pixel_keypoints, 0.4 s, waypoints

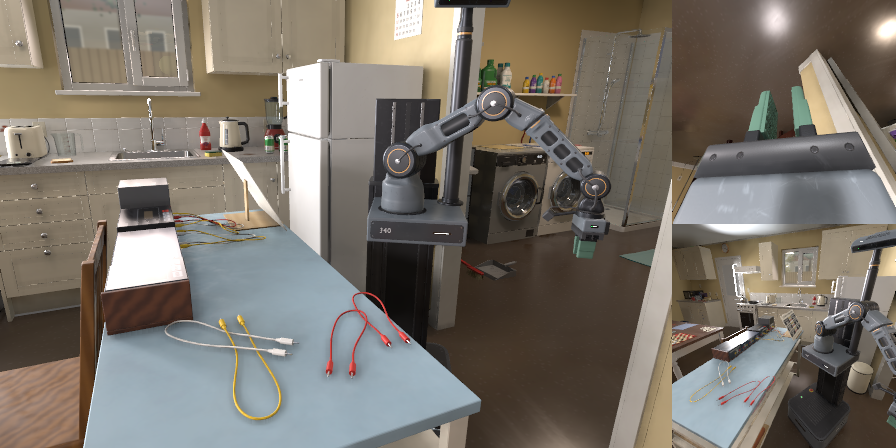R 685 77 1173, -1 96 28, 23 -27 94, 22. Base. Camera 472, 1 -96 -28

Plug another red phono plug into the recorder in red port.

R752478499 B519499422
